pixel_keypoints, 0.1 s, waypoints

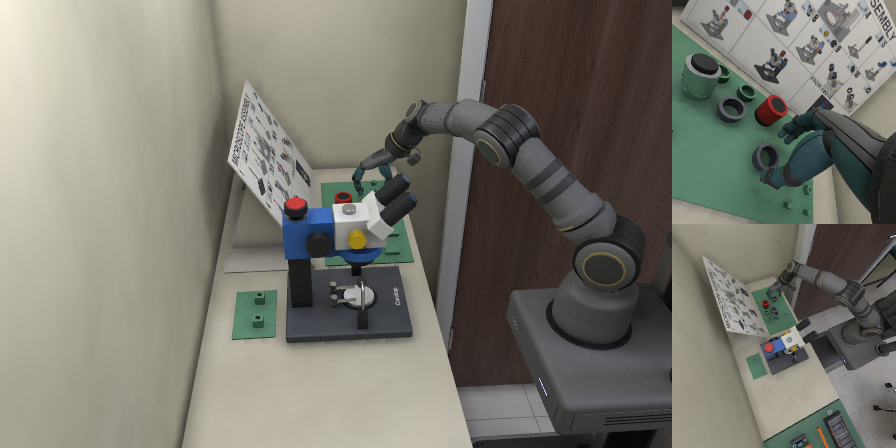R 90 -80 1403, 2 83 56, -98 -9 17, 48, tips 12 9 105, 20 69 105, 6 69 105. Base. Camera 1597, -2 -82 -57

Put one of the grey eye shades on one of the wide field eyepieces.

R537383501551452501521448501t500500500i500500500m500500500 B499500500
